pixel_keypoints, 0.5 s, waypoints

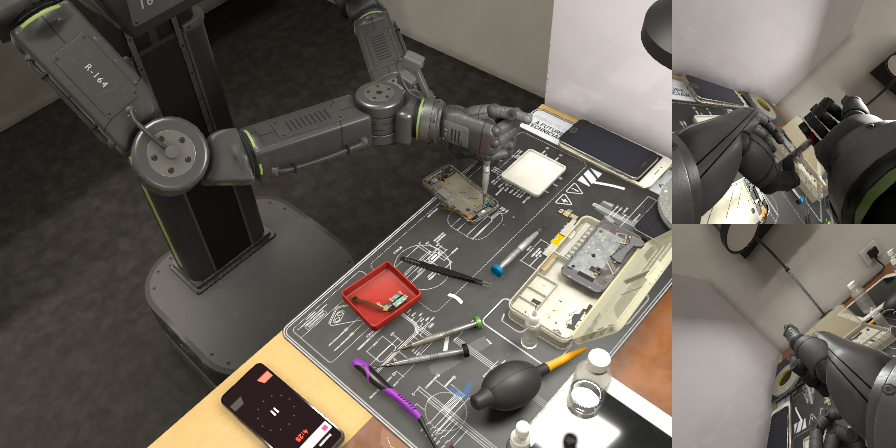R 257 -148 896, 94 -29 19, 34 67 -66, 0, tips 46 84 65, 19 39 47, 4 38 45, -11 35 39, -24 37 53. L 213 -87 945, 10 74 -66, -99 15 2, 12, tips 14 -22 90, 14 -57 91, 5 -36 63, -8 -34 56, -18 -33 50. Base. Camera 763, -11 -65 -75

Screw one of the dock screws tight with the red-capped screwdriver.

R609369500686327500694339500t501500500i501502500m500502500r500501499l500501500 L630335491641419490661413491t501501501i500499500m500500499r500500499l500500500 B500500500
